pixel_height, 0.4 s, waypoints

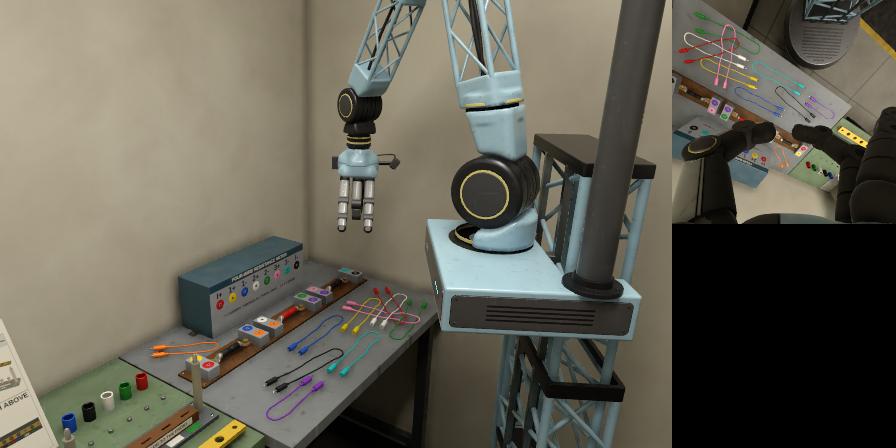R 58 415 1293, 0 100 0, -8 0 -100, 19, tips 0 -22 158, 30 123 158, 0 20 160, -30 123 158. Base. Camera 832, 0 32 95, 100 -1 0

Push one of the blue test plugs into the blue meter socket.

R356215418500500500501t500500500i500502499m500501500r500502499 B500500407
